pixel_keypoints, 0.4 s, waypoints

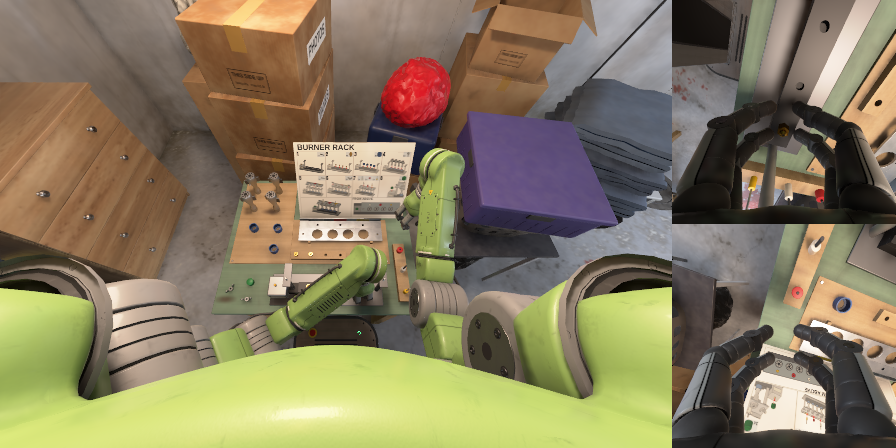R 246 -12 744, 0 47 88, -94 31 -16, 22, tips 19 -19 146, 18 19 147, -18 19 147, -18 -19 146. L 70 209 738, 0 46 89, -30 -84 44, 16, tips 18 16 146, 18 -16 146, -18 -19 146, -18 20 146. Base. Head 0 62. Camera 806, 0 -47 -88

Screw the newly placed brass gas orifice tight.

R585463500579489501566497499t500501500i500500500m500501500r500500500 L527584497516592494528604501t500502501i500498501m500500501r500498500 B500500500
